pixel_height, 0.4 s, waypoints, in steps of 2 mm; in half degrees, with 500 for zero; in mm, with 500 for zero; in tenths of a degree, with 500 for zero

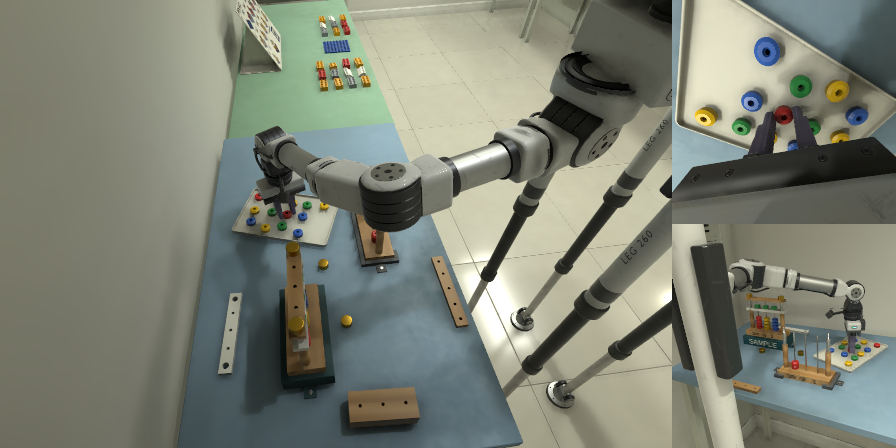R -159 700 673, 0 100 1, -89 1 -46, 25. Base. Camera 1521, -3 75 67, 100 4 0

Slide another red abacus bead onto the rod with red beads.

R292196443500502500494 B500500500
